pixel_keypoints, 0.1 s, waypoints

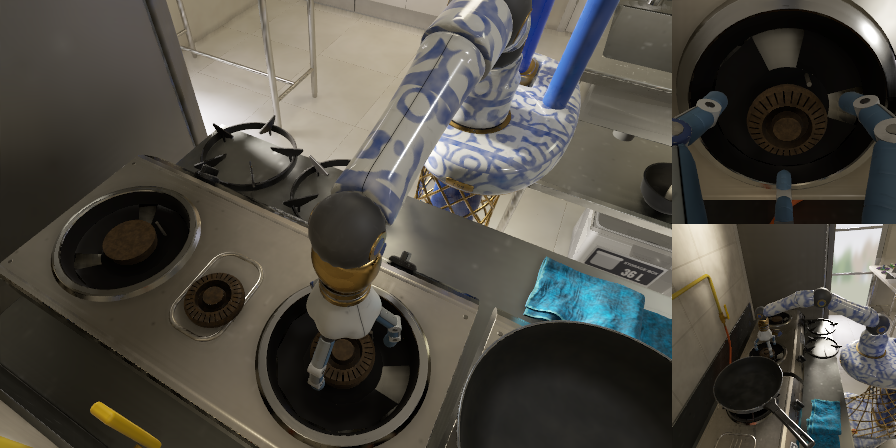R 9 166 589, 0 64 77, 51 67 -55, 119, tips 0 -69 147, 58 33 147, -58 33 147. Base. Camera 717, 0 -63 -78

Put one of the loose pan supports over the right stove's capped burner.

R507535555480548554536670539t500489500i513508500m487508499 B500499500
